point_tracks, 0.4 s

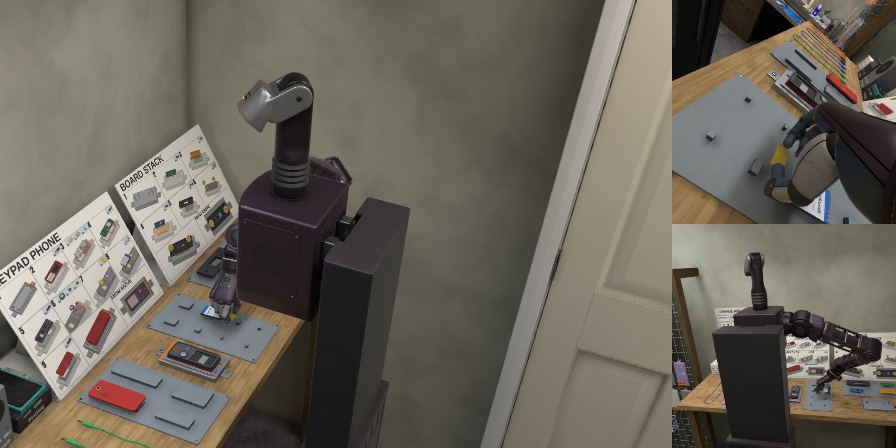R -257 231 1862, -1 87 50, -34 47 -82, 11, tips 14 22 91, 15 55 92, 6 37 58, -8 34 52, -18 34 47. Base. Camera 2077, 9 -84 -53
0: (227.5, 276.7, 1.802)
1: (233.2, 313.7, 1.875)
2: (227.4, 321.0, 1.849)
3: (0.014, 0.022, 0.091)
4: (0.015, 0.055, 0.092)
5: (0.006, 0.037, 0.058)
6: (-0.008, 0.034, 0.052)
7: (-0.018, 0.034, 0.047)
base: (0.000, 0.000, 0.000)

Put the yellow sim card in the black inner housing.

0: (218.0, 285.8, 1.754)
1: (223.9, 323.8, 1.825)
2: (218.5, 330.7, 1.802)
3: (0.014, 0.023, 0.090)
4: (0.015, 0.052, 0.090)
5: (0.005, 0.037, 0.058)
7: (-0.018, 0.033, 0.047)
